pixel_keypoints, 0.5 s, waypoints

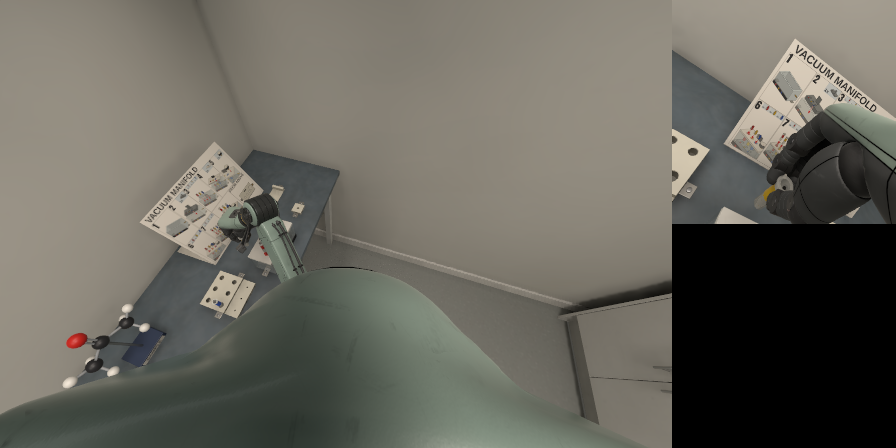R -326 47 776, -7 50 86, -91 -38 15, 4, tips 20 43 148, 31 66 150, 8 65 150, -14 52 67. Base. Camera 1749, 0 -52 -86

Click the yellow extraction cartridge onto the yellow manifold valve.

R418480496428510498425508496t502522492i497491496m499488494r500500500 B500500500
